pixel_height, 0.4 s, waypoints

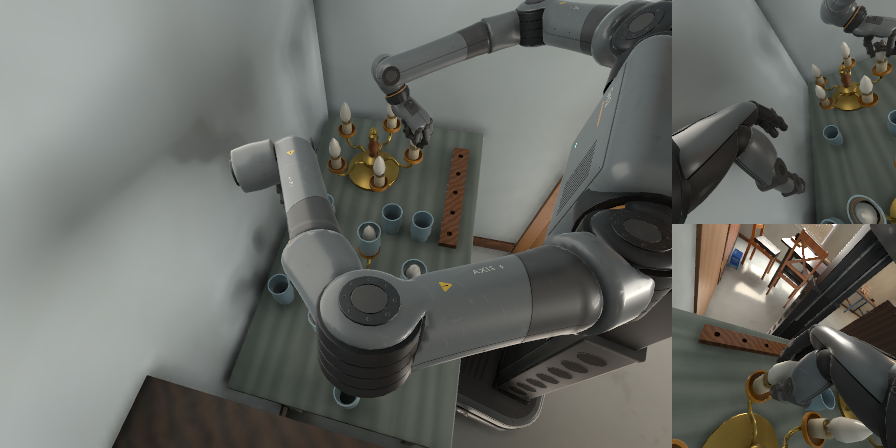R 160 837 782, 0 100 1, 73 1 -69, 27, tips 16 24 124, 25 69 126, 6 66 124, -13 40 66. L -169 654 496, 0 100 0, 19 0 -98, 76, tips 16 0 124, 28 -93 125, 6 -93 125, -13 -40 67. Base. Camera 1018, -7 86 51, 100 8 0

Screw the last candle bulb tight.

R414137180500592501484t502515496i499490498m500495498r500500495 L283184364500500500499t500500500i500500500m500501500r500500500
